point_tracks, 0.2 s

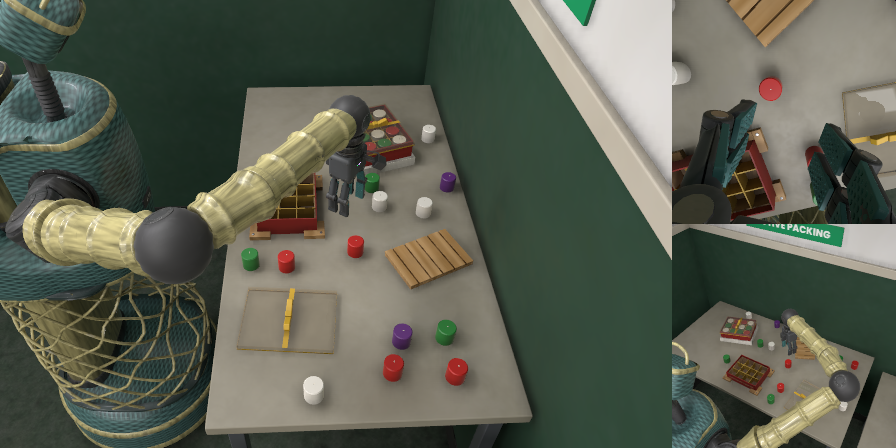R 25 -60 1313, -1 70 71, -52 61 -60, 62. Base. Camera 1098, 1 -71 -71
0: (347.0, 157.6, 1.227)
1: (354.4, 187.7, 1.337)
2: (336.9, 207.9, 1.288)
base: (0.000, 0.000, 0.000)

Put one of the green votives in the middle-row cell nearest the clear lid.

0: (364.3, 168.9, 1.198)
1: (373.1, 200.2, 1.305)
2: (350.9, 218.8, 1.261)
